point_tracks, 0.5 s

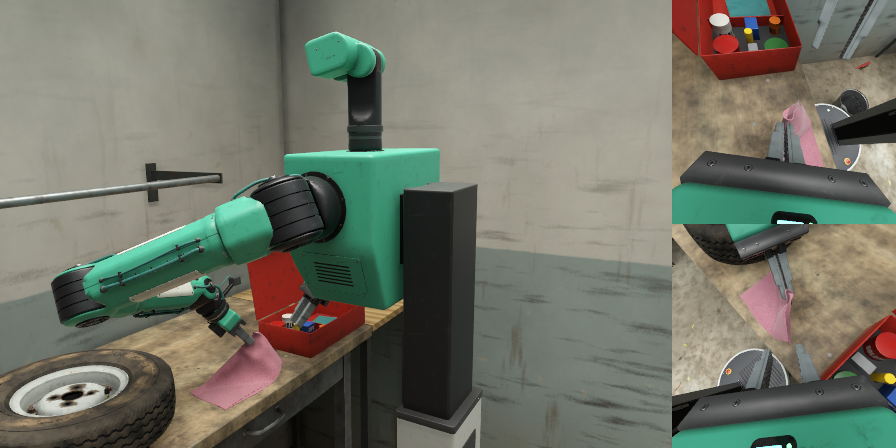R -106 265 1446, -55 83 -11, -40 -15 90, 35. L -237 313 1418, 53 68 51, 59 13 -80, 3. Base. Camera 656, -2 -98 -17
0: (320.3, 282.5, 1.460)
1: (299.8, 322.3, 1.422)
2: (293.1, 316.2, 1.471)
10: (218.9, 312.3, 1.357)
11: (249.3, 340.1, 1.409)
12: (245.4, 337.5, 1.427)
base: (0.000, 0.000, 0.000)

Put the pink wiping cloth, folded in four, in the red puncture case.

0: (314.5, 300.9, 1.474)
1: (287.4, 335.3, 1.422)
2: (281.2, 329.8, 1.469)
10: (218.9, 312.3, 1.357)
11: (249.1, 340.0, 1.410)
12: (245.6, 337.6, 1.426)
